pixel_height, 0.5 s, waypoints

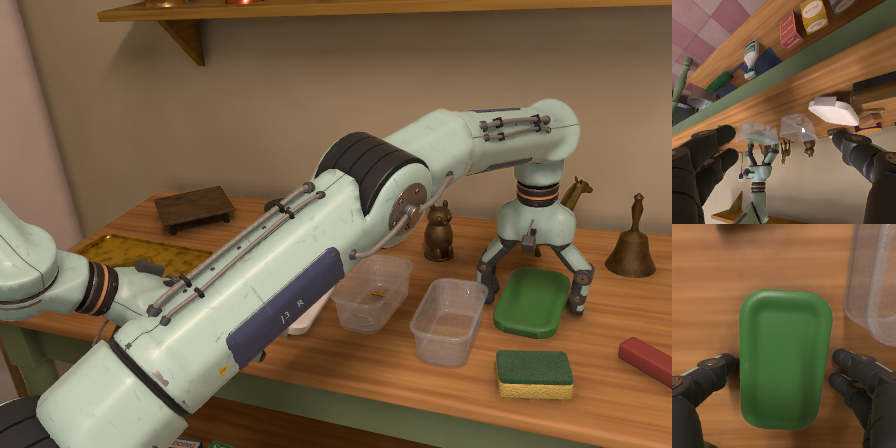R 271 573 889, 3 100 7, -89 -1 45, 112, tips 0 -68 177, 15 67 179, -15 66 178. L -179 470 720, 66 58 47, -57 0 82, 113, tips 0 69 177, 15 -67 178, -15 -67 178. Camera 597, -3 43 90, 100 8 0

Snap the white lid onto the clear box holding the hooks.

R528259087500500500501t500500500i500501500m500500500 L230318127500500500501t500500500i500500500m500500500
